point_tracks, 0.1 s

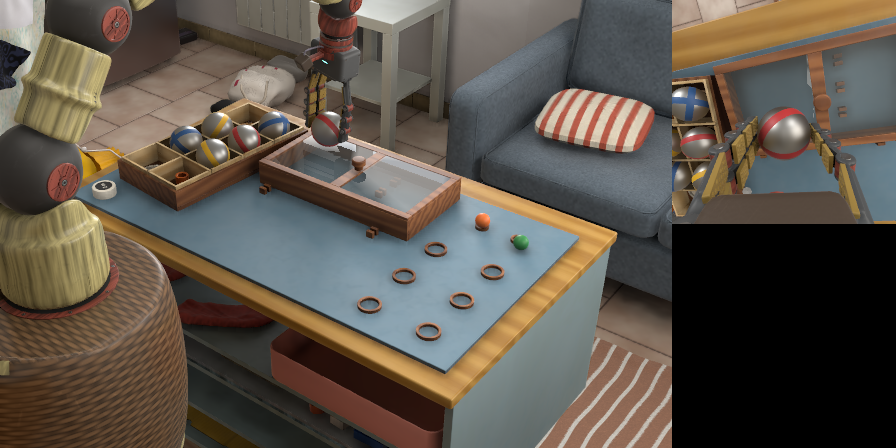R -14 -200 1960, -8 79 61, 69 48 -54, 69. Base. Camera 1045, 0 -84 -54
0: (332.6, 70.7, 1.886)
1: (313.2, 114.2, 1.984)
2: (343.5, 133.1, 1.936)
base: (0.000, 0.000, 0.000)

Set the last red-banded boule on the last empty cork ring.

0: (313.3, 60.7, 1.920)
1: (299.4, 103.5, 2.019)
2: (321.5, 121.6, 1.971)
